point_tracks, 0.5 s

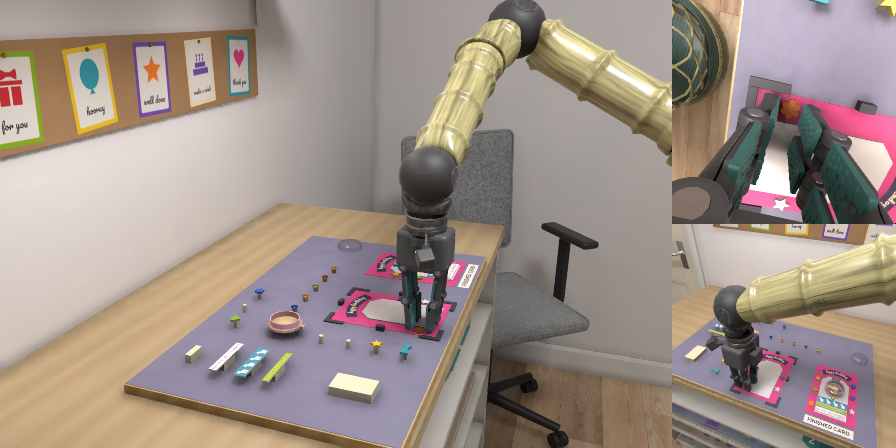R 140 147 1010, 1 95 31, -91 -13 41, 20. Camera 498, -1 -95 -31
0: (424.8, 244.1, 0.972)
1: (434.2, 316.3, 1.002)
2: (410.3, 311.8, 1.018)

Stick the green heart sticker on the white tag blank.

0: (413.7, 242.9, 0.980)
1: (423.5, 314.6, 1.009)
2: (399.9, 310.2, 1.025)
